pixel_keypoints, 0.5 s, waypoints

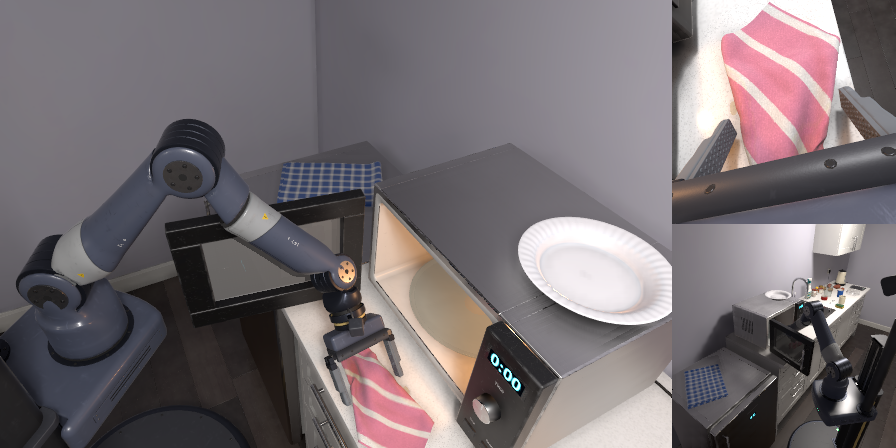R 69 303 916, 33 94 6, -86 32 -40, 108. Camera 1761, 0 -76 -65

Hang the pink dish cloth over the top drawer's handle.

R513656511
